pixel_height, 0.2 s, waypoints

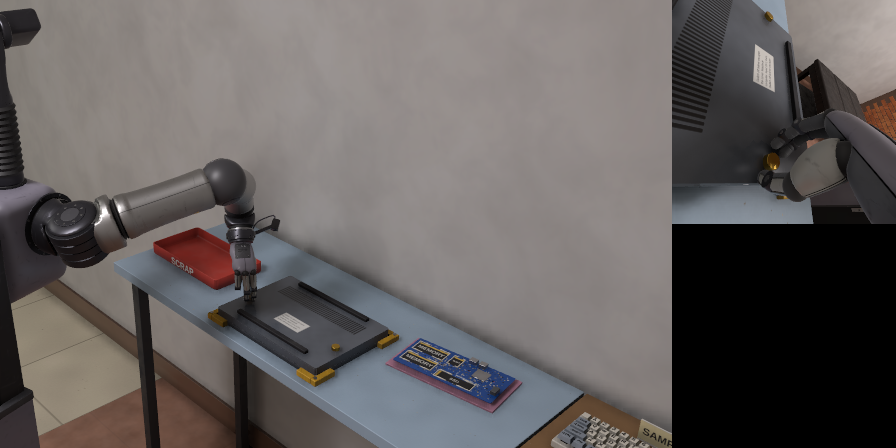R -172 946 1634, 0 100 0, 16 0 -99, 25, tips 13 21 104, 20 58 105, 6 58 105, -8 34 55. Base. Camera 991, 1 43 90, 100 -3 0

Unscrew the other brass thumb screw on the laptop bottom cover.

R248292045500571500500t500500500i499501500m500499500r500500500 B500500500
